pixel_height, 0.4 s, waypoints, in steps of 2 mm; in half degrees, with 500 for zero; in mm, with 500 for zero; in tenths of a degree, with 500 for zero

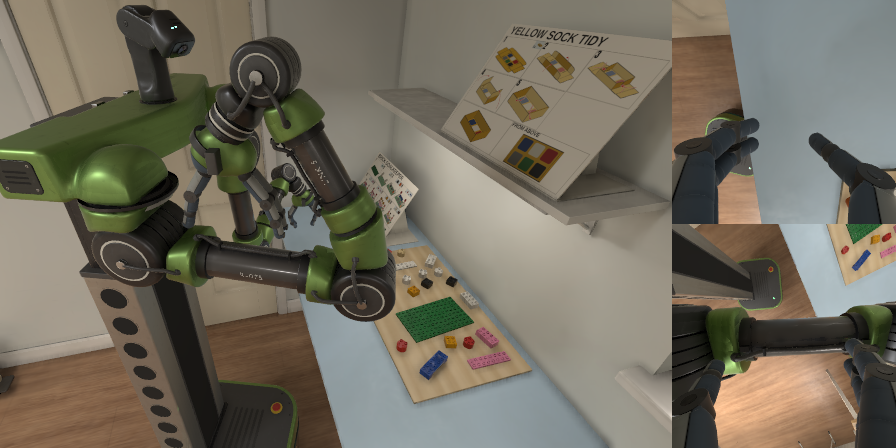R -153 305 480, 0 100 0, 100 0 -9, 126, tips 0 -75 146, 12 74 147, -12 74 147. L -119 810 1281, 0 100 0, 99 0 14, 54, tips 0 36 145, 12 -35 146, -12 -35 146. Base. Camera 1699, 1 54 84, 100 -2 0

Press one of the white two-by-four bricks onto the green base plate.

R233221697500500500500 L303222445500500500501t500500500i500500500m500500500 B515498359
